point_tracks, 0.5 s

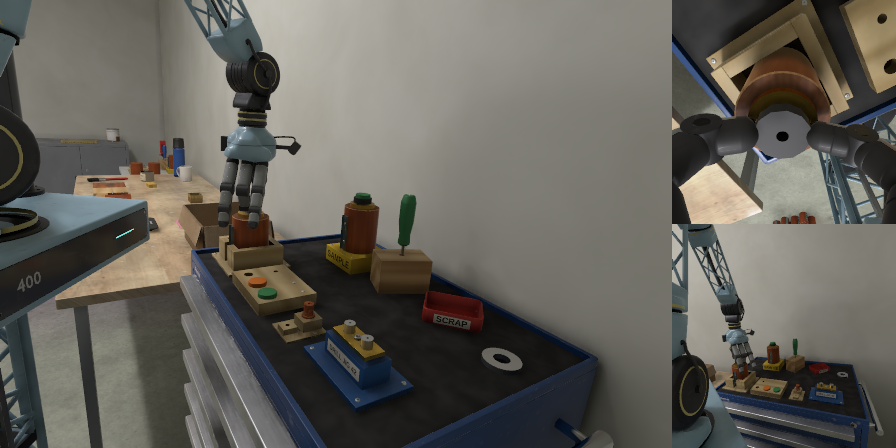R -186 -35 868, -7 96 27, -4 27 -96, 34, tips 0 -31 158, 30 107 171, 0 26 160, -30 98 175. Camera 339, 7 -96 -27
0: (251.0, 152.1, 0.836)
1: (253.3, 204.5, 0.894)
2: (247.3, 210.1, 0.842)
3: (0.000, -0.031, 0.158)
4: (0.030, 0.107, 0.171)
5: (0.000, 0.026, 0.160)
6: (-0.030, 0.098, 0.175)

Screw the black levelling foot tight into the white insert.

0: (250.6, 152.6, 0.837)
1: (256.3, 206.4, 0.884)
2: (243.1, 209.0, 0.853)
3: (0.000, -0.023, 0.155)
4: (0.030, 0.108, 0.170)
5: (0.000, 0.014, 0.155)
6: (-0.030, 0.095, 0.176)
